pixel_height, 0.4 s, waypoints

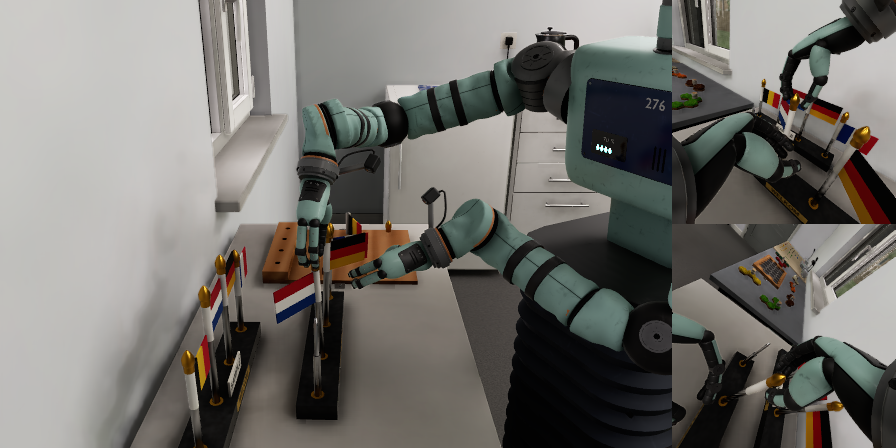R -36 385 801, 0 100 2, -31 2 -95, 25, tips 13 21 104, 20 59 105, 5 59 105. L 34 435 839, -68 53 50, 59 0 80, 13, tips 13 -27 104, 18 -52 105, 4 -52 105. Base. Camera 589, 0 38 92, 100 1 0

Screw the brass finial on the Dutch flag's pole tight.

R314254205499395498501t500499500i500500500m500500500 L359272153500500500501t500500500m500500500 B500500500
